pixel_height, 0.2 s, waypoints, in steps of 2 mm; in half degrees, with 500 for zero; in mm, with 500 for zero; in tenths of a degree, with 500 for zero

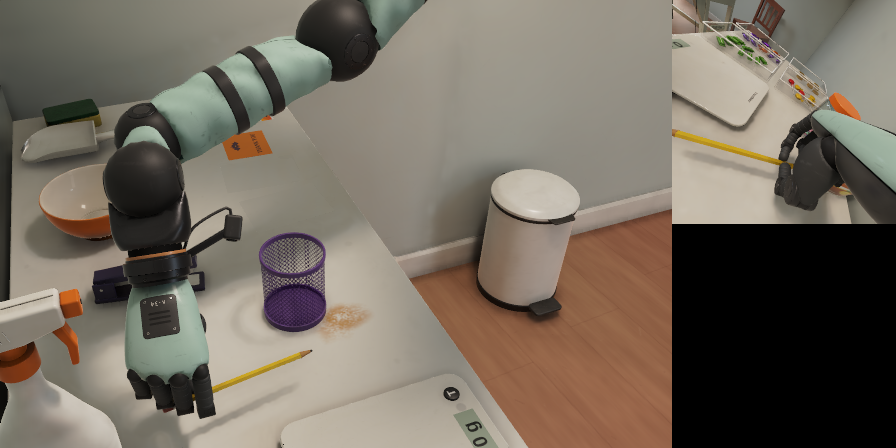R -147 561 439, 0 100 0, 25 0 -97, 0, tips 15 38 108, 21 53 109, 5 44 66, -12 41 59, -27 38 53. Base. Camera 1430, 0 60 80, 100 0 0

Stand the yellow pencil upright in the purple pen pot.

R194396438500500500500t501504499i500496498m500501498r500500499l500501499 B500500500
